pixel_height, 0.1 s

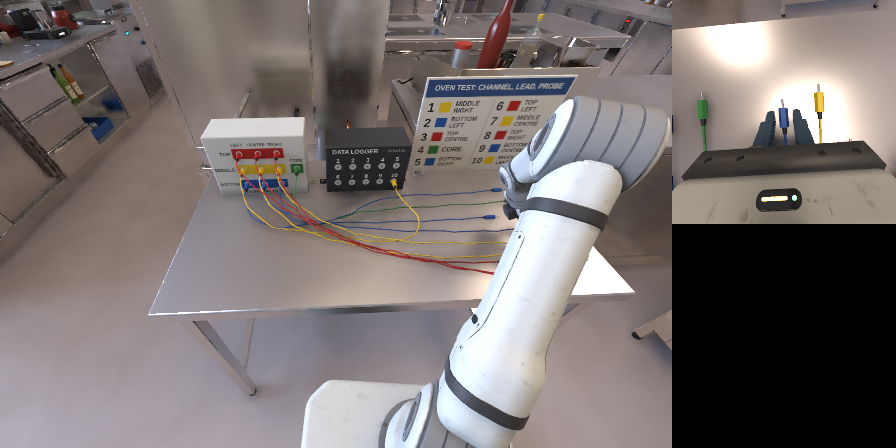R 551 575 552, 51 86 4, 7 1 -100, 25. Base. Head 3 46. Camera 591, 0 72 70, 100 0 0

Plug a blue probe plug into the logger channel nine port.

R524226013500500500499 B500500500
